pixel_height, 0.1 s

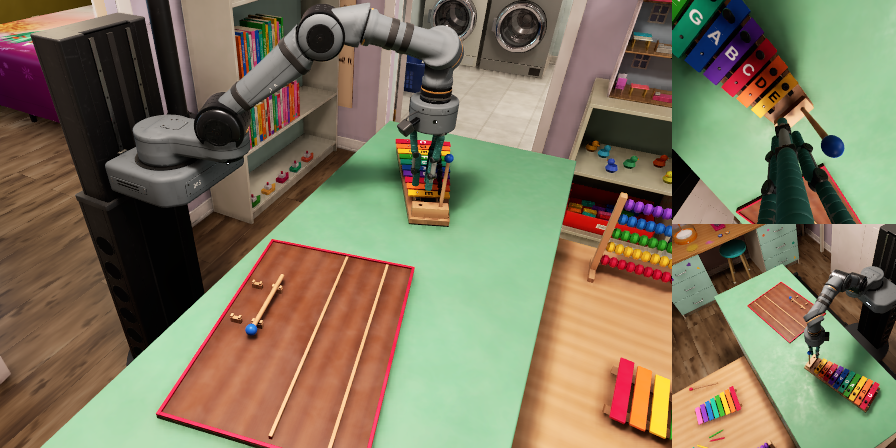R 215 562 965, 1 100 1, 100 -1 -10, 22. Base. Camera 665, 1 58 81, 100 -2 0

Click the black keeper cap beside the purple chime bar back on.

R424179102499500500500 B500546500
